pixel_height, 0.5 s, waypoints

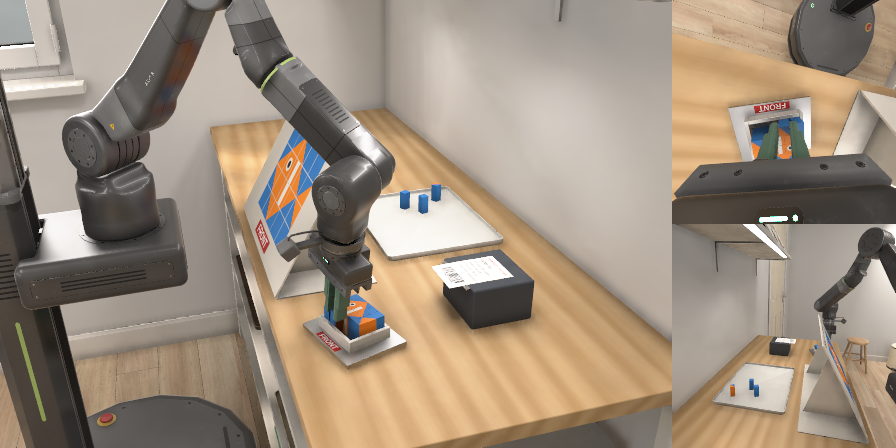R -21 589 924, -9 98 18, -51 -20 83, 15. Base. Camera 650, -1 43 90, 100 3 0

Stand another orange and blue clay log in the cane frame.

R335309060499500501516 B500500500
